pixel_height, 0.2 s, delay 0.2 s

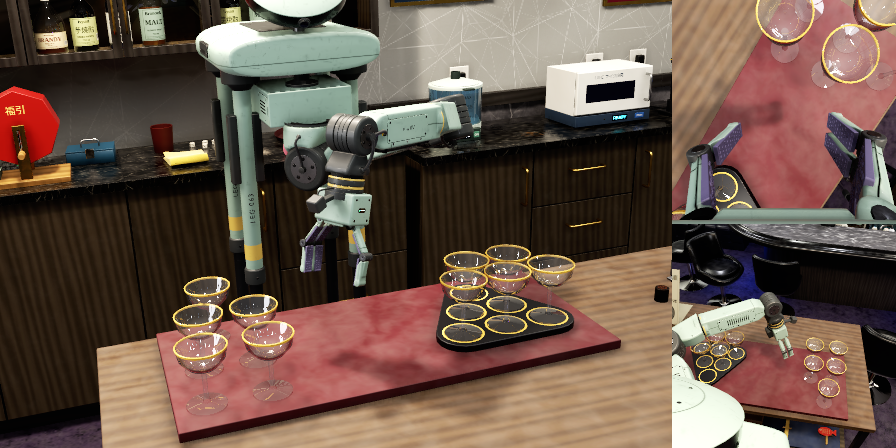R -27 541 1272, -17 97 -20, -75 0 66, 101. Base. Camera 714, -2 33 94, 100 5 0

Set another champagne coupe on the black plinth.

R278279171500504501500 B500500500
